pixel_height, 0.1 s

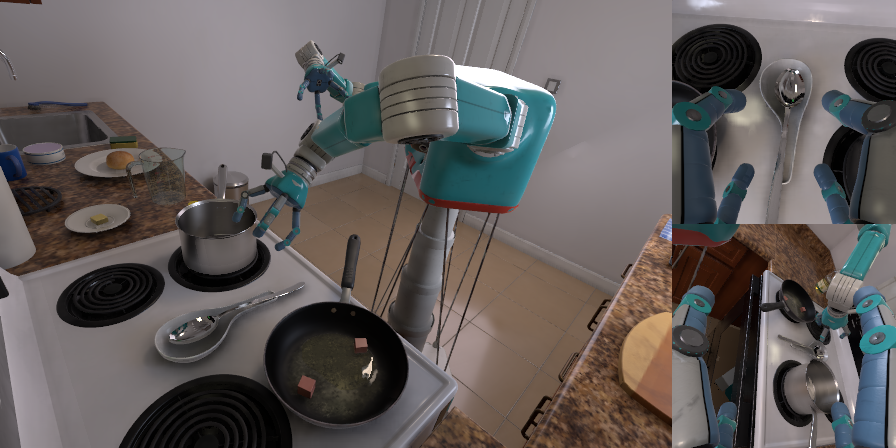R -10 206 1017, 29 39 -88, -95 -2 -32, 126, tips 0 -73 123, 72 0 123, 0 72 123, -72 0 123. L -111 366 557, -48 66 -57, -85 -51 12, 79, tips 0 46 123, 46 0 123, 0 -46 123, -47 0 123. Camera 551, 5 52 85, 100 -10 0

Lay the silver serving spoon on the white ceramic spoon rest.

done
